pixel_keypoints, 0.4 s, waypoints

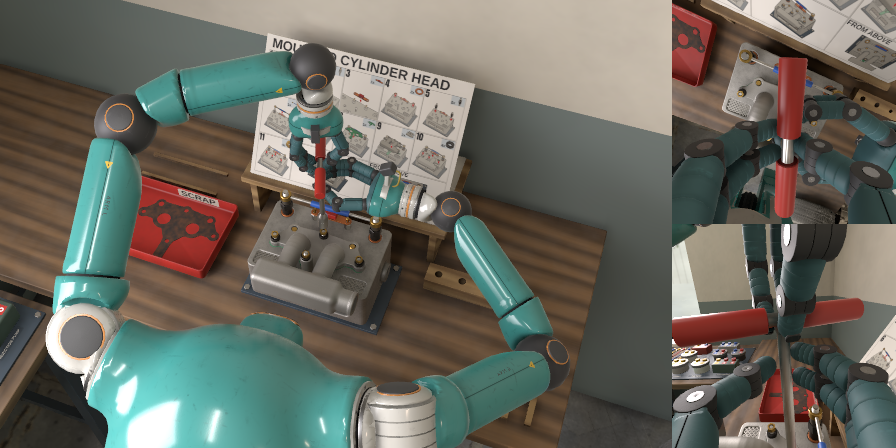R -21 -80 1533, -95 -25 19, 31 -78 54, 12, tips 0 -15 145, 12 13 147, -12 14 147. L -31 -108 1502, 2 57 82, 100 0 -2, 7, tips 0 14 145, 12 -10 147, -12 -9 146. Base. Camera 1531, -2 -58 -82

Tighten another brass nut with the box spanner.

R551457500486439502489427498t500506499i500495499m500494500 L479339500487408500476408500t500484493i500515493m500509496 B500500500
